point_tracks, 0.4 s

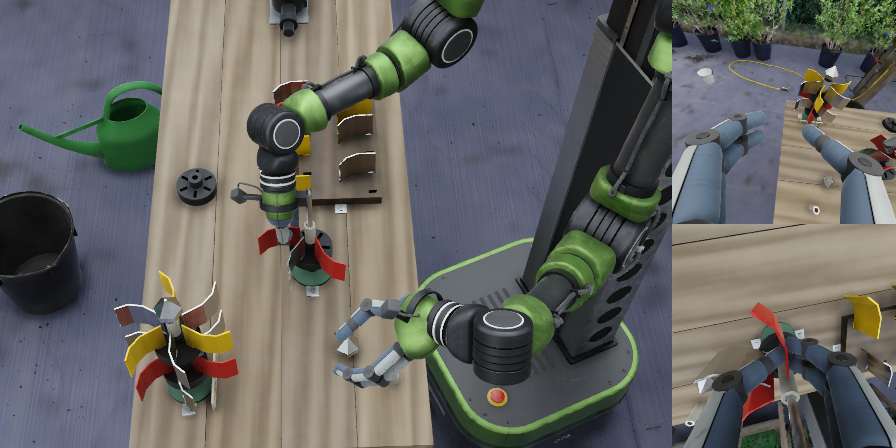R -87 11 1706, 6 46 89, 4 -89 46, 0, tips 0 -5 145, 12 8 146, -12 8 146. L 16 175 1301, -82 37 43, -7 -82 57, 40, tips 0 29 145, 12 -28 147, -12 -28 147. Base. Camera 1543, -1 -57 -82
0: (278.9, 196.6, 1.600)
1: (286.4, 233.9, 1.702)
2: (287.1, 224.0, 1.711)
3: (0.000, -0.005, 0.145)
4: (0.012, 0.008, 0.146)
5: (-0.012, 0.008, 0.146)
10: (421.8, 322.1, 1.249)
11: (344.7, 331.2, 1.318)
12: (348.2, 370.5, 1.284)
13: (0.000, 0.029, 0.145)
14: (0.012, -0.028, 0.147)
15: (-0.012, -0.028, 0.147)
base: (0.000, 0.000, 0.000)

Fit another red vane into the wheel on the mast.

0: (286.9, 207.7, 1.587)
1: (292.5, 243.8, 1.690)
2: (287.0, 235.2, 1.698)
3: (0.000, 0.018, 0.132)
4: (0.012, -0.015, 0.133)
5: (-0.012, -0.015, 0.134)
10: (421.7, 322.3, 1.249)
11: (344.6, 331.6, 1.318)
12: (348.0, 370.6, 1.284)
13: (0.000, 0.028, 0.145)
